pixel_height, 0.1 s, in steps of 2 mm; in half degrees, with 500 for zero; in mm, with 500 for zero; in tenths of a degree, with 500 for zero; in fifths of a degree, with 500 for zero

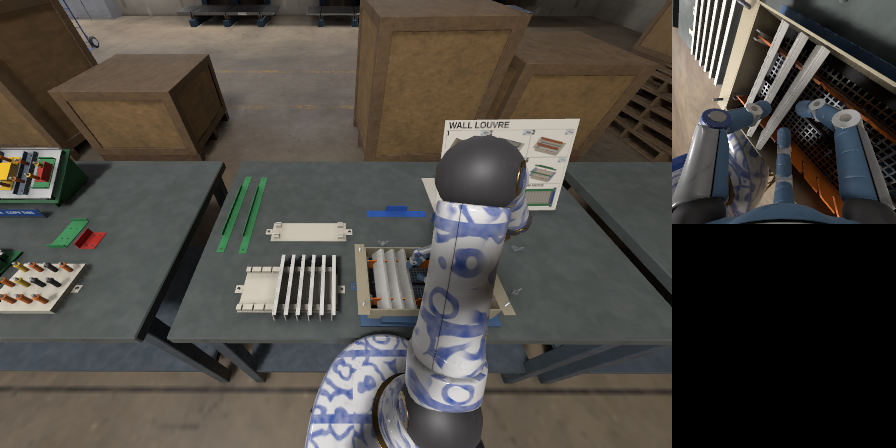R 223 604 371, -64 77 -2, 77 64 -1, 33, tips 0 -25 146, 21 12 146, -21 12 146. Base. Head 0 49. Camera 1546, 0 75 66, 100 0 0

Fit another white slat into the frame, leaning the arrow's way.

R405263481500500490499t500502500i500500500m500500500 B500500500
